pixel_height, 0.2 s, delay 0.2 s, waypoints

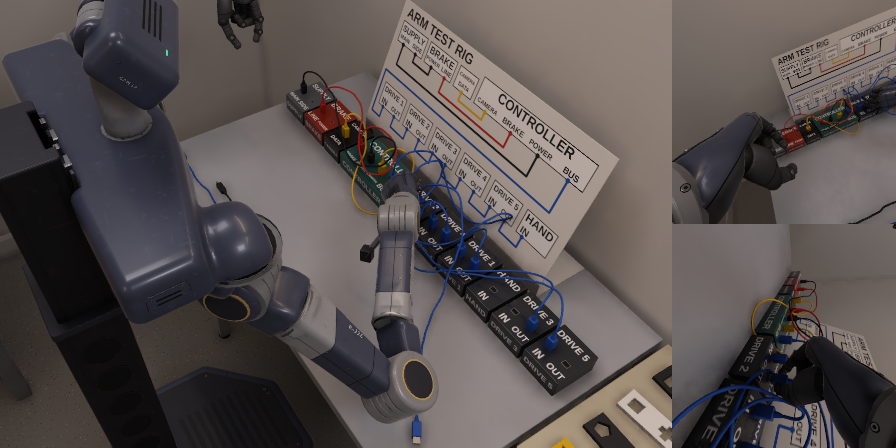R 173 1043 991, 61 67 42, -51 -7 86, 2, tips 14 36 125, 16 60 126, 6 45 62, -10 43 56, -22 41 51. L -179 805 1226, 18 94 -29, -85 0 -53, 15, tips 16 -26 124, 15 -68 125, 6 -43 74, -10 -40 66, -21 -39 60. Base. Camera 1117, 0 74 67, 100 0 0

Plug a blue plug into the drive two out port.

R417204070500500500498t506538481i507463480m500500500r500500500l501500500 L245038313500501500499t500500500i499500500m500500500r500500500l500500500 B500500500
